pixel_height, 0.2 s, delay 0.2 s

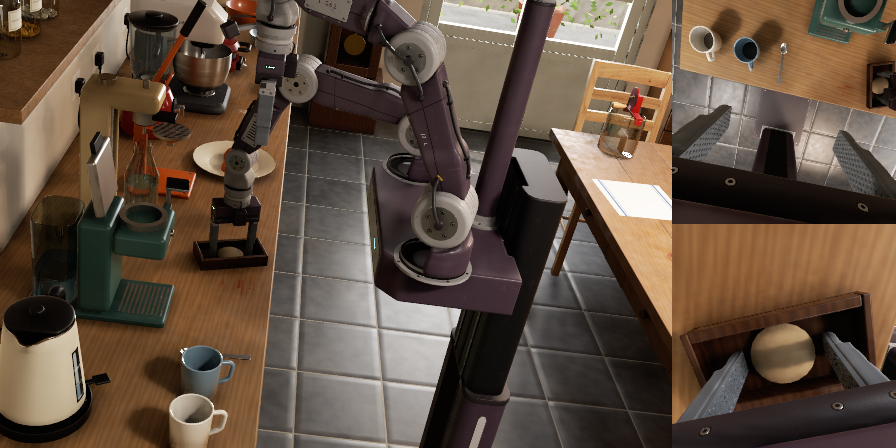R -84 1126 1761, 0 100 0, 93 0 36, 81. L -34 613 1398, 0 100 0, -1 0 100, 110. Camera 1148, 8 49 87, 99 -16 0

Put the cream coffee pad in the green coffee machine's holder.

R230250022501500500481 L263123535500500500500
